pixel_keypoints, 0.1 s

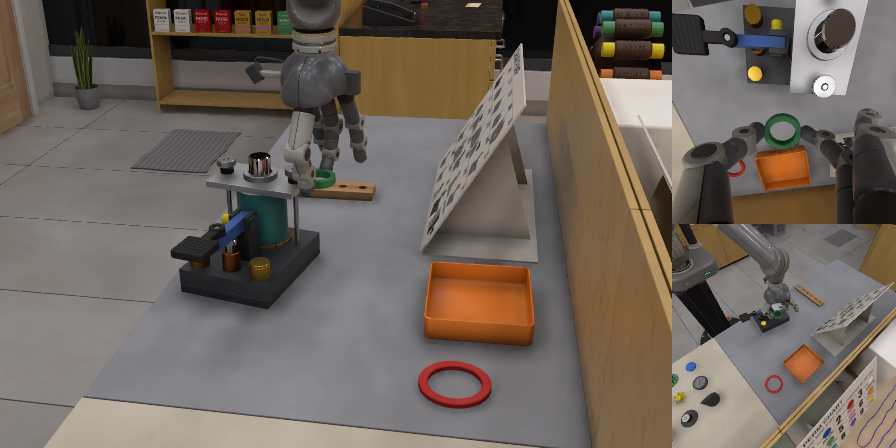R -27 -79 1182, 1 90 44, 38 -41 83, 46, tips 0 -37 176, 30 103 173, 0 31 178, -30 95 176. Base. Camera 625, -2 -91 -42

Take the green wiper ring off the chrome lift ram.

R490346503484473508498453497t500519495i500505497m500474491r500500500 B500500500
